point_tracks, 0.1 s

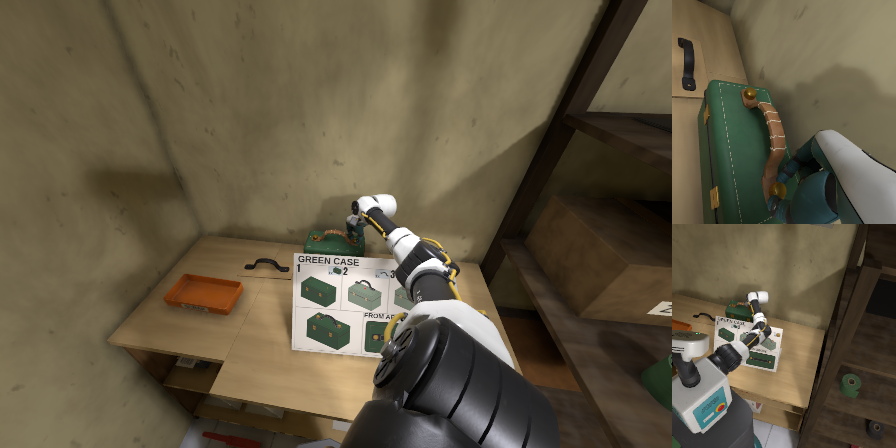R 71 57 960, 1 80 60, -60 -47 64, 6, tips 15 31 124, 16 60 126, 7 45 64, -10 42 57, -22 41 52. Base. Head -54 37. Camera 1568, 0 -80 -60
0: (354.7, 212.0, 0.889)
1: (355.8, 239.7, 0.952)
2: (351.3, 236.2, 0.969)
3: (0.015, 0.031, 0.124)
4: (0.016, 0.060, 0.126)
5: (0.007, 0.045, 0.064)
6: (-0.010, 0.042, 0.057)
7: (-0.022, 0.041, 0.052)
base: (0.000, 0.000, 0.000)
head: (-0.951, 0.641)

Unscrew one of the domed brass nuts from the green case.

0: (354.9, 211.7, 0.888)
1: (355.7, 239.4, 0.952)
2: (351.6, 236.1, 0.968)
3: (0.015, 0.030, 0.124)
5: (0.007, 0.044, 0.065)
6: (-0.010, 0.042, 0.058)
7: (-0.021, 0.041, 0.052)
